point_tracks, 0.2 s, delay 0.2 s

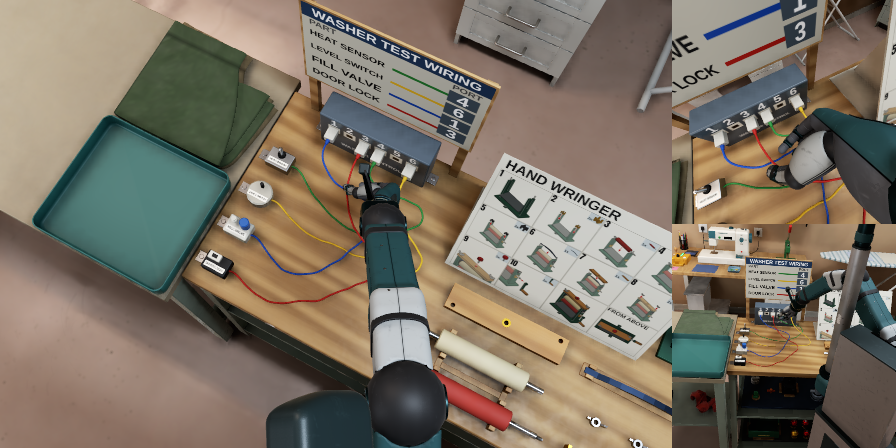R 41 -73 1295, -61 -23 76, 79 -13 60, 12, tips 15 28 124, 15 66 125, 7 43 74. Base. Camera 1337, 0 -31 -95
0: (397.5, 198.2, 1.204)
1: (349.5, 186.9, 1.286)
2: (362.1, 185.3, 1.305)
3: (0.015, 0.028, 0.124)
4: (0.015, 0.066, 0.125)
5: (0.007, 0.043, 0.074)
base: (0.000, 0.000, 0.000)

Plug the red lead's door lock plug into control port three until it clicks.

0: (394.7, 222.3, 1.136)
1: (348.7, 228.2, 1.228)
2: (360.5, 219.3, 1.244)
5: (0.007, 0.043, 0.075)
